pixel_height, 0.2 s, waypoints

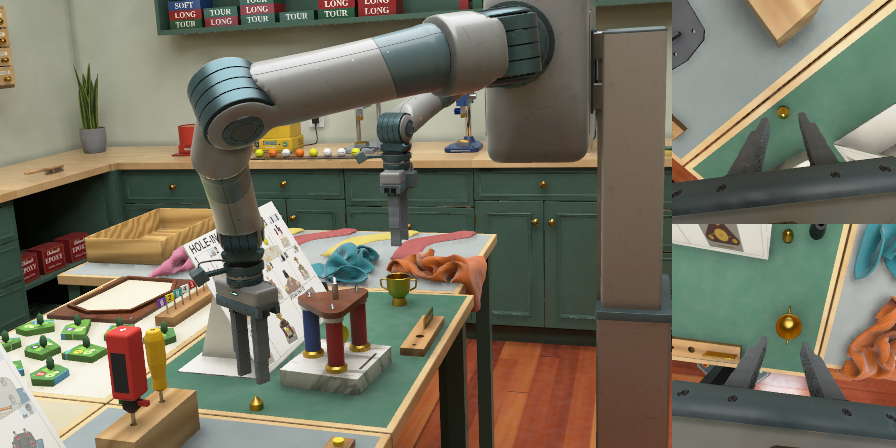R 122 474 1916, 0 100 0, 33 0 94, 52. L -181 572 1389, 0 100 0, -65 0 76, 45. Base. Camera 642, -1 22 98, 100 6 0

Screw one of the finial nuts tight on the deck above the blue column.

R399237168500500499500 L253381050500501500500 B500500500
